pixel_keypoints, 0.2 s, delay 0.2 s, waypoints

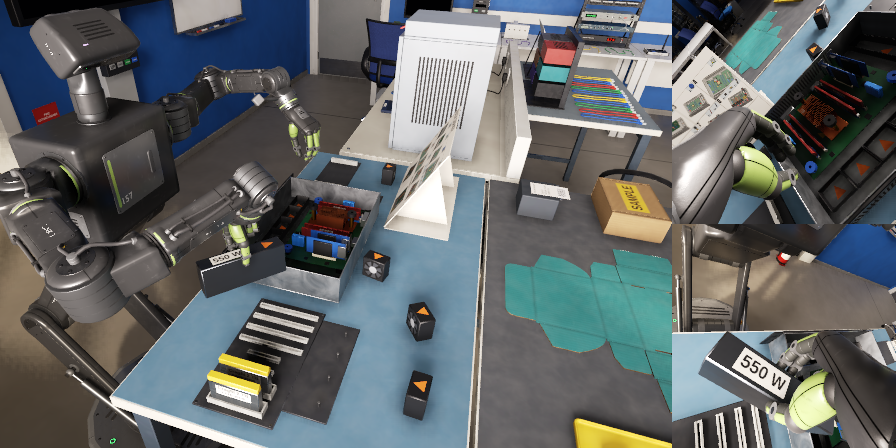R -202 65 935, 4 87 48, -52 -40 76, 34, tips 15 22 124, 24 71 125, 6 71 126, -10 43 56, -22 42 51. L -96 -206 1299, -2 83 55, -84 -32 44, 13, tips 15 -33 125, 24 -61 125, 7 -61 125, -10 -40 66, -22 -39 60. Base. Camera 745, 3 -83 -56

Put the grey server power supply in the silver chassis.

R438438558442518553444506545t503532489i498484495m499483494r500500500l500500500 L466337500t500501499i500500500r500500499l500500500 B500500500
